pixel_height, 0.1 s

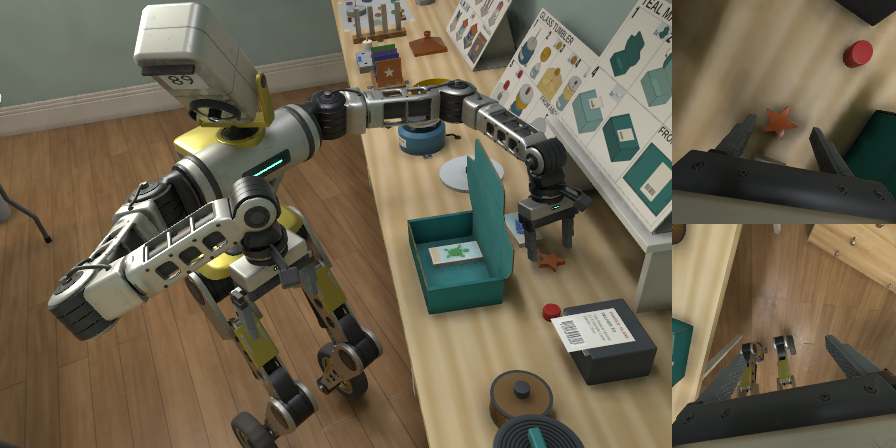R -176 654 635, 0 100 0, -74 0 -68, 110. L 338 845 920, 7 98 -20, -94 -1 -35, 75. Base. Camera 889, -8 61 79, 99 14 0

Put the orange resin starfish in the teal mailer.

L548256020500499500500 B500500500
